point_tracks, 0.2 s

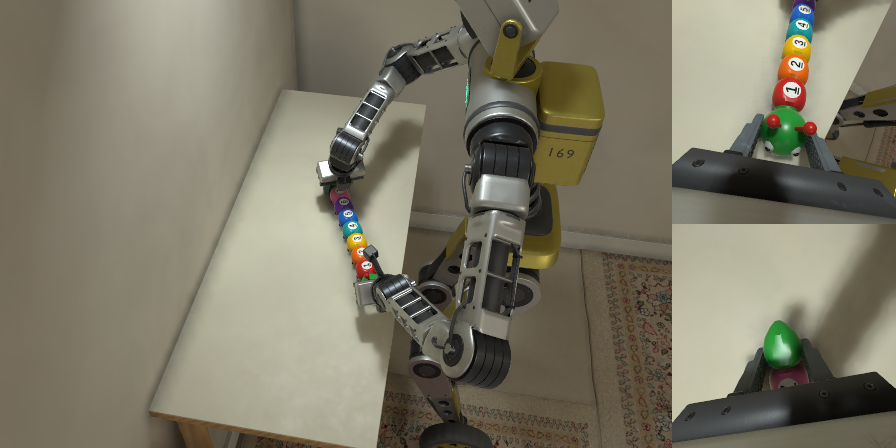R 2 -96 1654, -10 37 92, 97 -19 18, 47. L 82 140 1426, -16 3 99, 97 -16 16, 55. Base. Camera 1898, 0 -69 -73
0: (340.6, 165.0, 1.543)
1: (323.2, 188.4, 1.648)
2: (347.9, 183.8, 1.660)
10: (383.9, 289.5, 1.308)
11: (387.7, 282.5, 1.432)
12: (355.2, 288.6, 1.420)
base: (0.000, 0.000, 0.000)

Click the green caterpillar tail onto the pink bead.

0: (340.5, 163.9, 1.546)
1: (325.3, 186.8, 1.651)
2: (345.2, 183.0, 1.661)
10: (384.2, 290.6, 1.306)
11: (384.9, 284.4, 1.429)
12: (358.2, 289.4, 1.419)
